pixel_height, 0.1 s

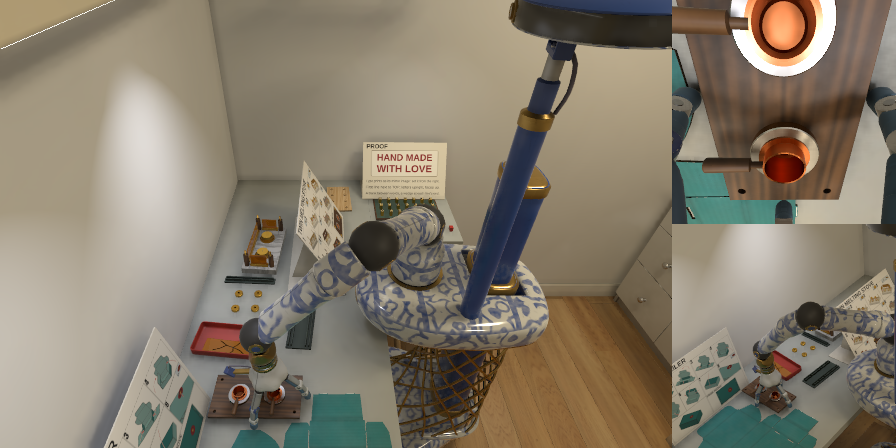R -141 972 523, 7 100 0, 50 -4 86, 142, tips 0 -82 146, 71 41 146, -71 41 146. Base. Camera 993, 1 62 78, 100 -1 0

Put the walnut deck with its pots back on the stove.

R274395021500500500498t500506500i494497500m506497500 B500500500
